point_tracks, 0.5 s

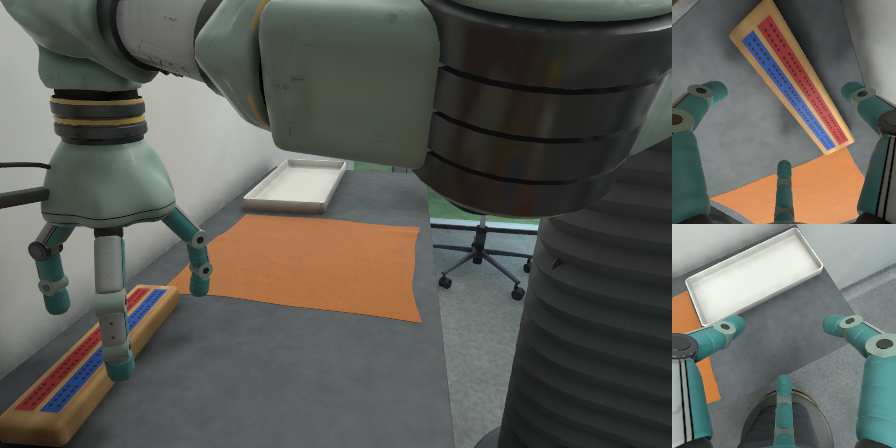R 156 -229 814, -58 55 60, 79 20 59, 84, tips 0 -50 146, 43 25 147, -43 25 146. L -178 75 371, -5 93 36, -98 -11 15, 120, tips 0 68 147, 59 -33 147, -59 -34 147. Base. Camera 1060, 1 -93 -36
0: (466.6, 51.7, 0.742)
1: (398.5, 91.4, 0.783)
2: (435.7, 111.4, 0.845)
3: (0.000, -0.050, 0.146)
4: (0.043, 0.025, 0.147)
5: (-0.043, 0.025, 0.146)
10: (108.4, 174.4, 0.328)
11: (55.5, 298.8, 0.382)
12: (203.7, 321.9, 0.361)
13: (0.000, 0.068, 0.147)
14: (0.059, -0.033, 0.147)
15: (-0.059, -0.034, 0.147)
base: (0.000, 0.000, 0.000)

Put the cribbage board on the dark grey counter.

0: (469.5, 51.4, 0.750)
1: (402.2, 91.4, 0.781)
2: (434.7, 108.8, 0.852)
4: (0.044, 0.026, 0.147)
5: (-0.044, 0.026, 0.147)
10: (93.4, 176.2, 0.335)
11: (36.4, 301.5, 0.382)
12: (190.9, 316.9, 0.374)
14: (0.059, -0.034, 0.147)
